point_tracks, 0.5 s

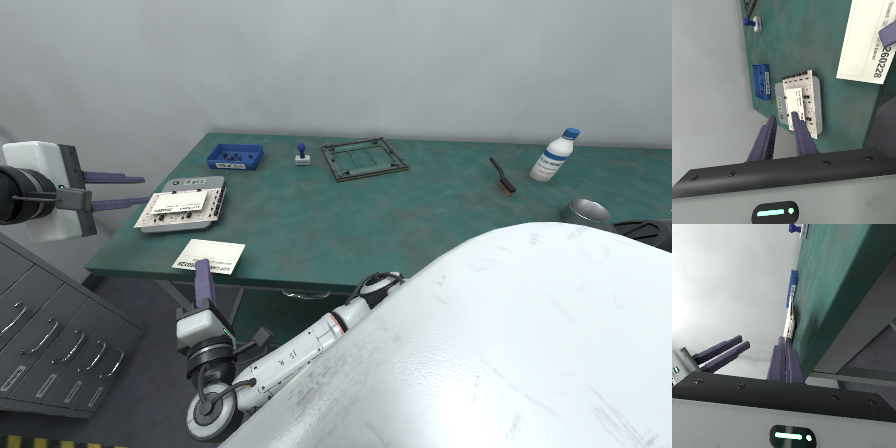R -270 88 493, -42 -66 63, 0 69 72, 0. L -390 -65 473, -1 -16 99, 9 98 16, 28. Camera 466, 0 -68 -73
0: (207.5, 319.5, 0.418)
1: (200.5, 263.3, 0.486)
2: (204.4, 268.9, 0.500)
10: (69.5, 191.8, 0.355)
11: (138.2, 201.8, 0.477)
12: (132.7, 177.2, 0.469)

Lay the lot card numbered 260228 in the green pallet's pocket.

0: (250.4, 259.0, 0.436)
1: (236.0, 216.2, 0.508)
2: (238.7, 223.3, 0.522)
10: (69.7, 191.8, 0.355)
11: (138.3, 201.8, 0.477)
12: (132.9, 177.2, 0.470)
